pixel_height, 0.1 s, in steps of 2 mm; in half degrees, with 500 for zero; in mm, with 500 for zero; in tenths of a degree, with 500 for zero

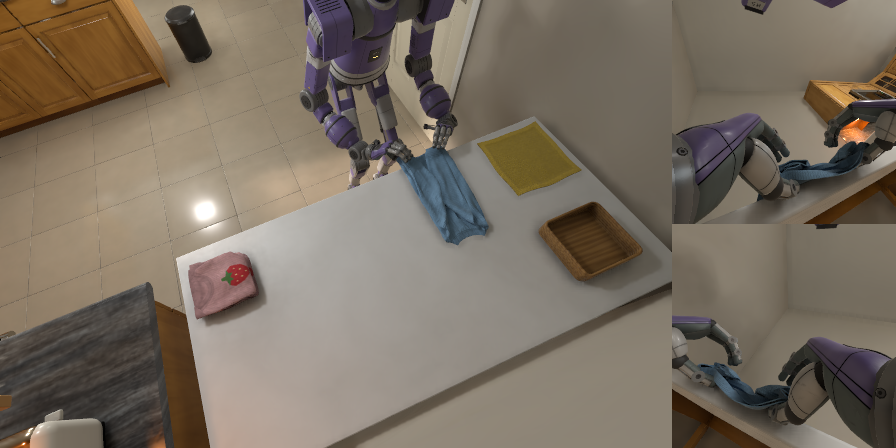R 180 1009 801, 80 19 -57, 15 -98 -11, 36, tips 15 19 125, 21 71 125, 4 71 125, -12 71 122. L 289 1008 842, -34 17 -93, 7 98 16, 36, tips 16 -20 125, 21 -71 126, 4 -71 125, -13 -71 122. Base. Camera 1833, -8 88 47, 100 9 0

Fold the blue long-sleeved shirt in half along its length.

R406159411501500501492t500505500i500496500m500496500r500496500 L434148411502500500492t499495500i500504500m500504500r500504500 B500500500
